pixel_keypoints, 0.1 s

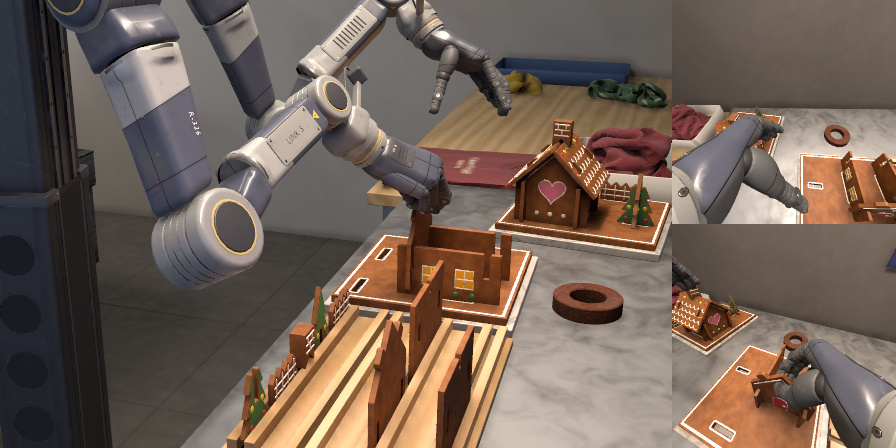R 124 -33 1321, 16 61 78, 97 5 -25, 2, tips 17 40 124, 22 58 124, 4 56 122, -10 40 66, -22 39 60. L 218 -192 1469, 5 98 -19, -100 3 -8, 96, tips 15 12 123, 21 -106 124, 4 -106 125, -13 -107 122, -28 -104 102. Base. Camera 559, 0 -94 -33

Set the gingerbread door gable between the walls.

R575395504576477503588478504t501514494i499493497m500494497r500500500l501500500 L627220500 B500500500
